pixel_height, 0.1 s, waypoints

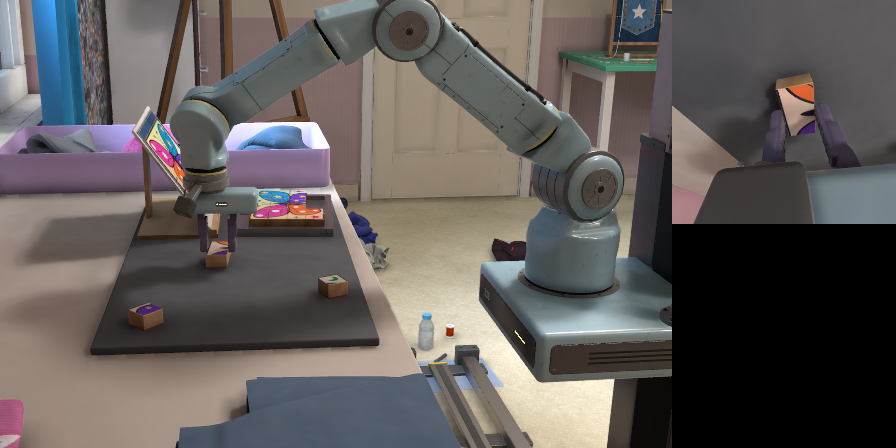R -194 437 1307, 0 100 0, 100 0 2, 31. Camera 482, 0 30 96, 100 -1 0

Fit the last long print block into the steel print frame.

R209226070500500500495
